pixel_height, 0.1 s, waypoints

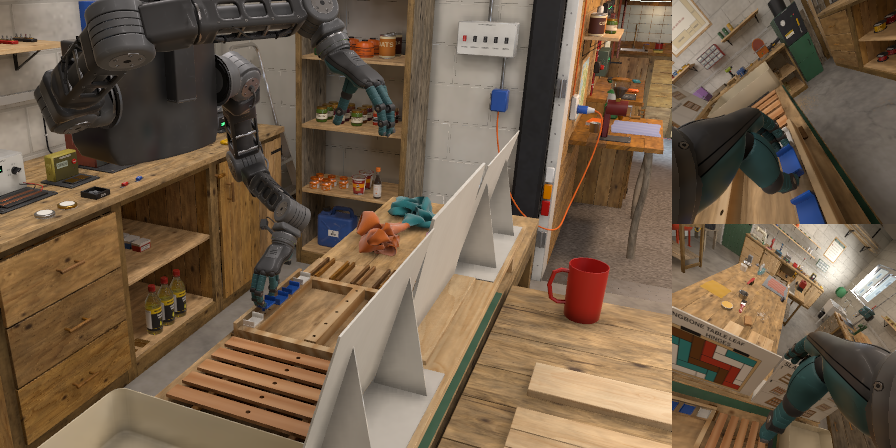R 56 276 1266, 0 100 0, 81 0 -58, 96, tips 15 -12 123, 21 106 124, 4 106 125, -13 107 122. L -164 783 1531, -3 100 -9, 40 10 91, 42, tips 16 -18 124, 24 -75 125, 6 -75 125, -10 -43 55. Base. Camera 866, 1 35 93, 100 -2 0

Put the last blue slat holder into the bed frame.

R362123590 L265297082500503500486t502479495i499511498m500509497r500501501 B500500500
